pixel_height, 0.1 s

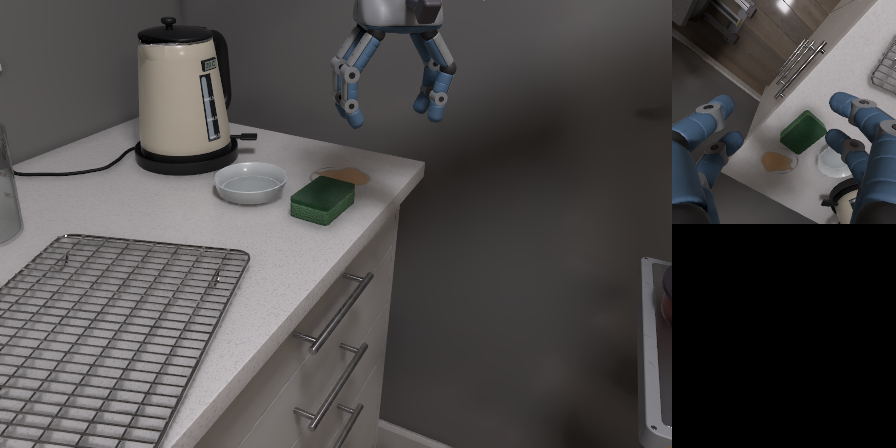R 70 198 639, 0 100 0, -96 0 -29, 80, tips 18 -49 147, 18 47 147, -18 47 147, -18 -47 147. Camera 395, 2 49 87, 100 -3 0

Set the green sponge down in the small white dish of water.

R376114182501519501502t500500499i500502499m500502499r500498499
